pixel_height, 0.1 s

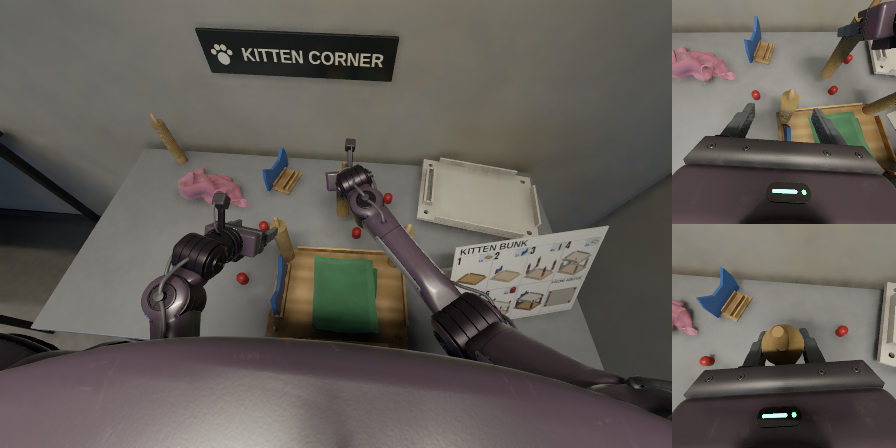R 22 624 545, -9 71 70, 99 0 12, 43. L -194 569 337, 17 71 69, 97 0 -24, 82. Base. Camera 876, 0 85 52, 100 0 0

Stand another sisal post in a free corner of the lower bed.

R344186252501498500490 L255227307500500500500 B500500500
